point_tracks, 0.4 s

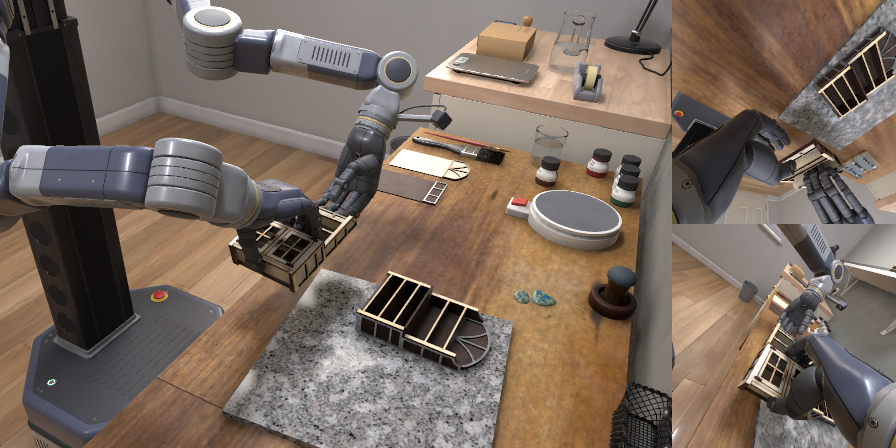R -82 29 745, 8 71 70, 53 -62 57, 60, tips 15 9 124, 21 84 125, 4 84 125, -13 84 122, -28 84 109. L 1 -28 835, -56 58 -59, -5 -74 -67, 24, tips 15 -27 124, 21 -66 125, 4 -66 126, -12 -67 122, -28 -69 109. Camera 548, 5 -84 -54
0: (259.3, 176.2, 0.662)
1: (256.9, 263.6, 0.722)
2: (291.9, 225.7, 0.768)
3: (0.015, 0.009, 0.124)
4: (0.021, 0.084, 0.125)
5: (0.004, 0.084, 0.125)
6: (-0.013, 0.084, 0.122)
7: (-0.028, 0.084, 0.109)
10: (376.0, 163.8, 0.906)
11: (335.0, 193.2, 0.820)
12: (336.5, 215.1, 0.849)
13: (0.015, -0.027, 0.124)
14: (0.021, -0.066, 0.125)
15: (0.004, -0.066, 0.126)
16: (-0.012, -0.067, 0.122)
17: (-0.028, -0.069, 0.109)

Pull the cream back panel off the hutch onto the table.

0: (259.4, 176.0, 0.662)
1: (260.6, 259.6, 0.727)
2: (288.9, 228.8, 0.764)
3: (0.015, 0.051, 0.114)
4: (0.021, 0.060, 0.122)
5: (0.004, 0.069, 0.122)
6: (-0.012, 0.077, 0.121)
7: (-0.028, 0.079, 0.110)
10: (368.9, 171.1, 0.892)
11: (326.6, 201.8, 0.806)
12: (328.4, 223.8, 0.836)
17: (-0.028, -0.070, 0.109)
